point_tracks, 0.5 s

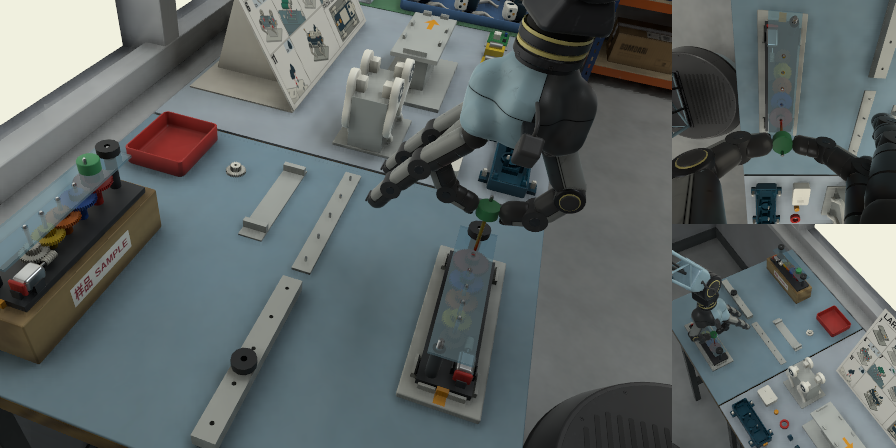R 157 -12 610, -12 74 67, -94 -30 16, 21, tips 0 -25 157, 30 111 168, 0 19 160, -30 111 168. Camera 502, 8 -75 -66
0: (522.9, 113.4, 0.530)
1: (503.2, 217.3, 0.607)
2: (465.4, 205.7, 0.613)
3: (0.000, -0.025, 0.157)
4: (0.030, 0.111, 0.168)
5: (0.000, 0.019, 0.160)
6: (-0.030, 0.111, 0.168)

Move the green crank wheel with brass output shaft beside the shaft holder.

0: (518.3, 102.9, 0.521)
1: (491.8, 207.5, 0.599)
2: (467.4, 200.0, 0.603)
3: (0.000, -0.023, 0.157)
5: (0.000, 0.017, 0.159)
6: (-0.030, 0.110, 0.168)
